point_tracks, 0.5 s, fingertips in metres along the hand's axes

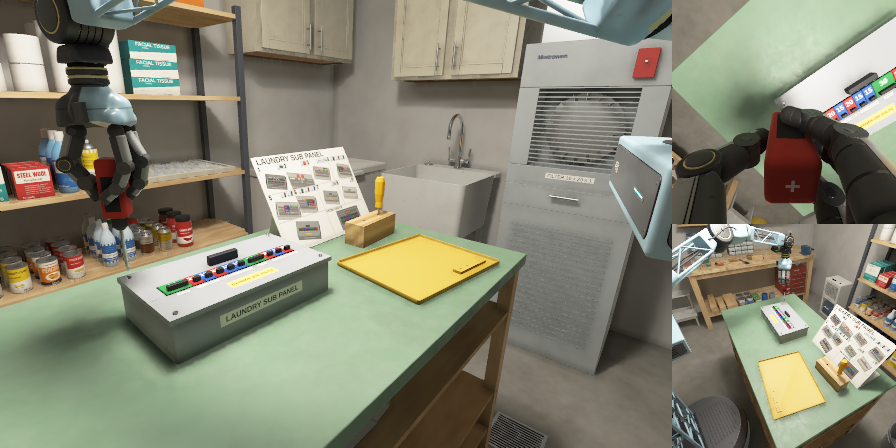R -409 -65 694, 1 95 32, 98 -7 16, 35, tips 0 -26 174, 30 5 177, 0 32 177, -30 0 176. Camera 424, 1 -95 -31
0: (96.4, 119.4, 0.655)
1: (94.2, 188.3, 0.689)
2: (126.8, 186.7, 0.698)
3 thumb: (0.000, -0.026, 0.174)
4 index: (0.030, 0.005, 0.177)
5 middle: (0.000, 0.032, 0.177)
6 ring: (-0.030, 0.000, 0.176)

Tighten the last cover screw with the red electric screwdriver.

0: (120.7, 114.5, 0.680)
1: (121.7, 181.0, 0.716)
2: (144.4, 179.9, 0.723)
3 thumb: (0.000, 0.000, 0.164)
4 index: (0.030, 0.000, 0.175)
5 middle: (0.000, -0.002, 0.163)
6 ring: (-0.030, 0.001, 0.177)
